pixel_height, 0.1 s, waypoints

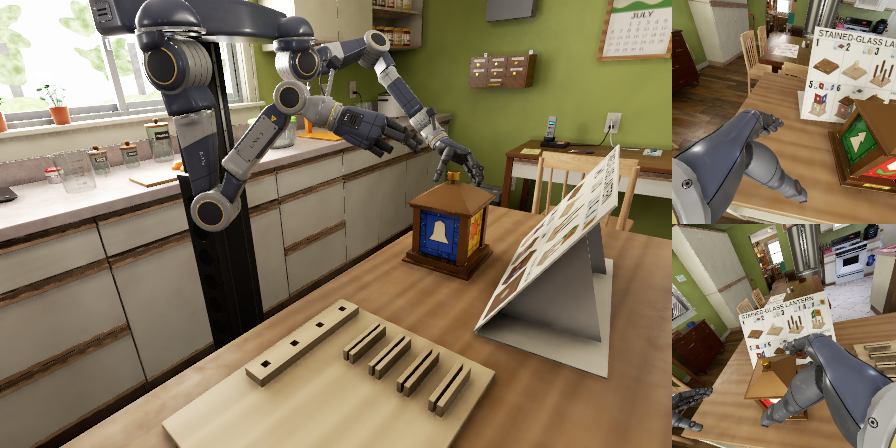R 122 153 806, 66 59 46, 60 -5 -80, 96, tips 15 -12 123, 24 105 125, 6 106 126, -10 41 65, -21 39 60. L 337 311 1040, -19 73 -65, -96 -1 28, 96, tips 15 12 123, 21 -106 124, 4 -106 125, -13 -106 122, -27 -101 104. Base. Camera 439, -2 39 92, 100 5 0

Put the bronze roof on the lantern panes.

done
